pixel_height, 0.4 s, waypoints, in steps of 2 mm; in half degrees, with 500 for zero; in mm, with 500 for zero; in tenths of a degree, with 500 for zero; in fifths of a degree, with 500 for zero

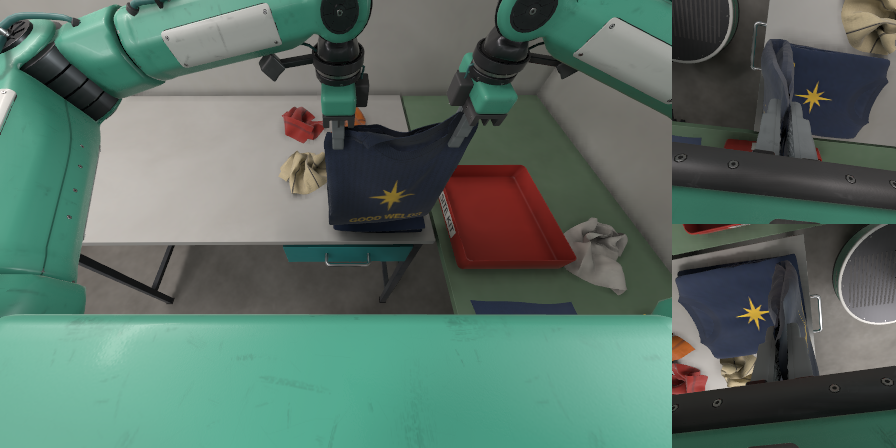R 223 308 382, -1 100 7, 1 7 -100, 7. L 4 306 375, 1 100 6, -1 -6 100, 7. Base. Head 0 58. Camera 1453, 0 85 53, 100 0 0

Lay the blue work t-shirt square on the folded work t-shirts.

R460138572496500499499 L344140572496500500497 B500500500
